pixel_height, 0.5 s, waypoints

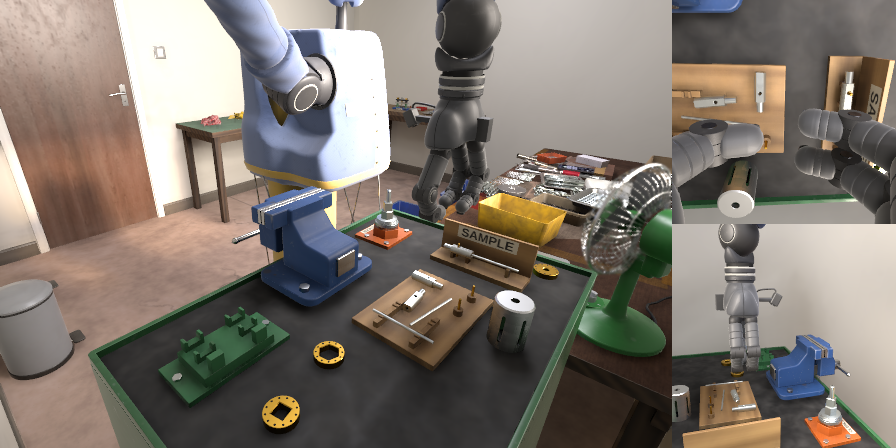R 179 234 552, 4 100 3, 71 -5 70, 23, tips 0 -27 159, 15 19 160, -15 19 160. Base. Camera 369, 0 42 91, 100 -1 0

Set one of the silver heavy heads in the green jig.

R438241086500500500492t500507500i500500500m500500500 B500500500
